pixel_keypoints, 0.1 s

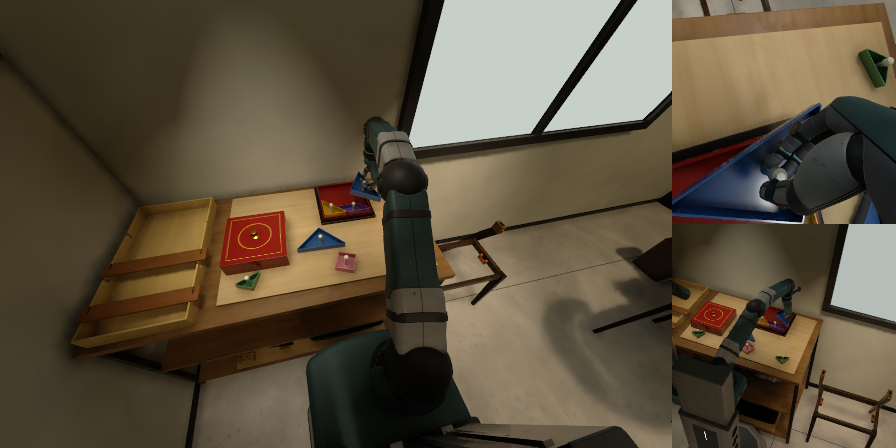R 118 -175 930, -42 26 87, 56 83 2, 11, tips 15 35 125, 24 60 126, 6 61 125. Base. Camera 731, 0 -66 -75

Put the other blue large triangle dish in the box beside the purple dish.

R537413517522429522524434520t500502499i500498499m500499500
